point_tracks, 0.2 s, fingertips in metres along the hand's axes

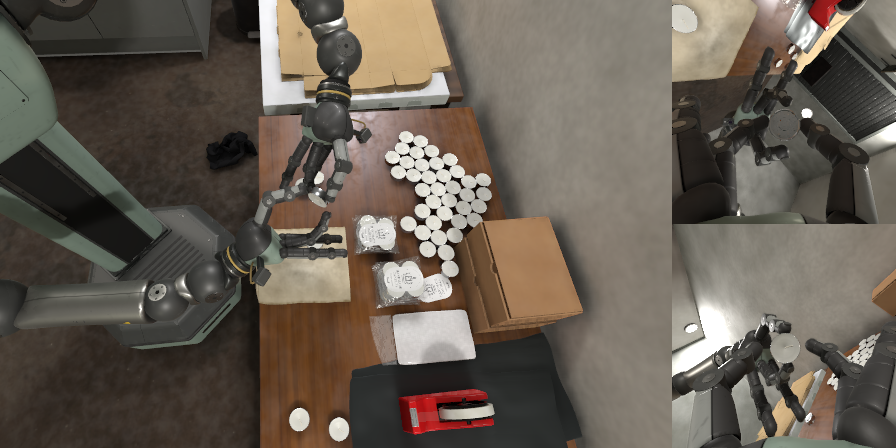R -43 -30 607, 80 -58 -18, 58 64 51, 50, tips 0 -35 145, 23 102 129, 0 33 147, -23 102 129. L -25 -56 614, -13 99 3, 60 10 -80, 34, tips 0 27 145, 23 -93 136, 0 -24 147, -23 -93 136. Camera 1519, 4 -40 -92
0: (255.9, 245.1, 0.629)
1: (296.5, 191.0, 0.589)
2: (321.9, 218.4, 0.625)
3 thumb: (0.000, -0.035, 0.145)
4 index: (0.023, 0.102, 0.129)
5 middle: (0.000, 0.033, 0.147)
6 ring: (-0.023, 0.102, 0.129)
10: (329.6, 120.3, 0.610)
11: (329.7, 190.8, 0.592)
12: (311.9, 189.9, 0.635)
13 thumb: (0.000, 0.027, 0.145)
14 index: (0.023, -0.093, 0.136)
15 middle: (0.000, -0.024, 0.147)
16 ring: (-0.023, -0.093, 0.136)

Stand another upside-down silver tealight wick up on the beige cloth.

0: (258.2, 242.2, 0.631)
1: (300.9, 190.3, 0.594)
2: (322.2, 213.7, 0.624)
3 thumb: (0.000, -0.028, 0.145)
4 index: (0.023, 0.102, 0.130)
5 middle: (0.000, 0.026, 0.147)
6 ring: (-0.023, 0.102, 0.130)
10: (329.4, 120.3, 0.610)
11: (326.8, 190.8, 0.598)
12: (314.1, 190.2, 0.629)
13 thumb: (0.000, 0.024, 0.144)
15 middle: (0.000, -0.020, 0.146)
